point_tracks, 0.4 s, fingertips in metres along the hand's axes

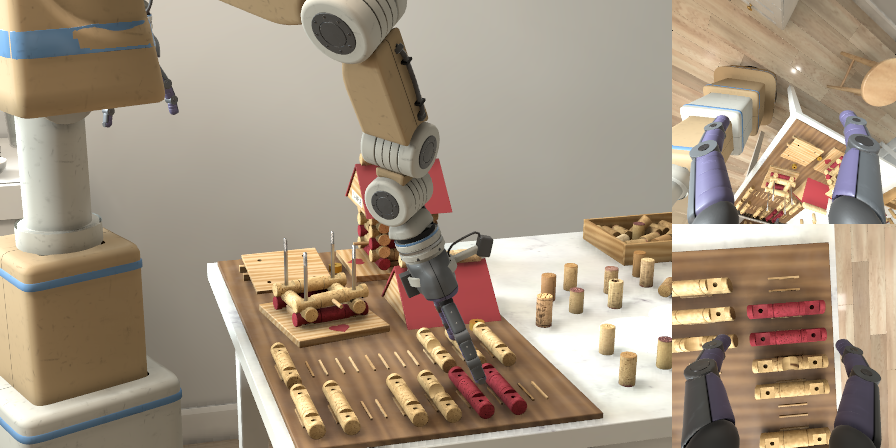R 169 166 1466, 38 87 30, 12 28 -95, 125, tips 0 -71 146, 0 71 147. L -353 -201 2029, 1 96 29, 68 -22 70, 126, tips 0 75 146, 0 -74 147. Base. Camera 658, -1 -96 -29
0: (431.1, 271.2, 1.430)
1: (451.8, 329.4, 1.535)
2: (477.3, 372.5, 1.397)
3 thumb: (0.000, -0.071, 0.146)
4 index: (0.000, 0.071, 0.147)
10: (135.9, 45.8, 1.994)
11: (171.8, 106.4, 2.080)
12: (106.8, 118.4, 1.978)
13 thumb: (0.000, 0.075, 0.146)
14 index: (0.000, -0.074, 0.147)
base: (0.000, 0.000, 0.000)

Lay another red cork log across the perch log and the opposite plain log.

0: (435.2, 281.5, 1.421)
1: (449.1, 338.3, 1.530)
2: (486.8, 381.5, 1.394)
3 thumb: (0.000, -0.072, 0.146)
10: (136.0, 45.7, 1.994)
11: (171.9, 106.3, 2.080)
12: (106.9, 118.3, 1.978)
